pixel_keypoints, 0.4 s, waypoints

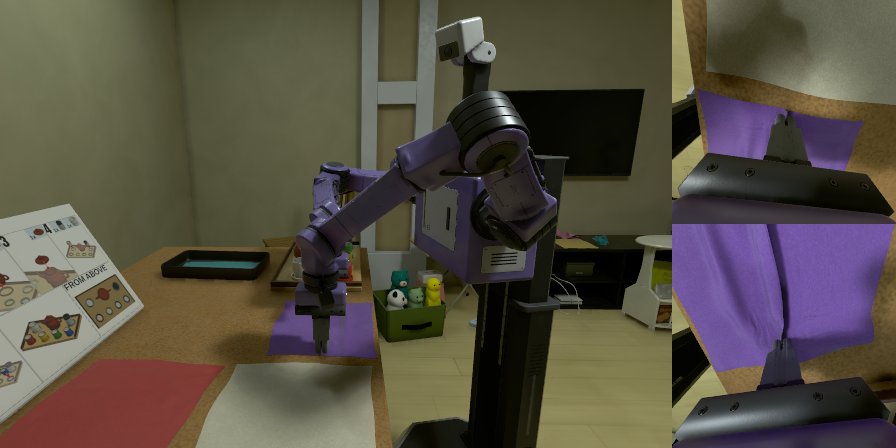R -17 194 939, 0 98 22, -100 -1 4, 2. L -28 238 746, 1 98 22, -100 0 5, 2. Base. Camera 410, -1 -98 -22

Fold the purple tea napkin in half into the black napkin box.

R491544500494613500489612499 L484591499481675499488676499
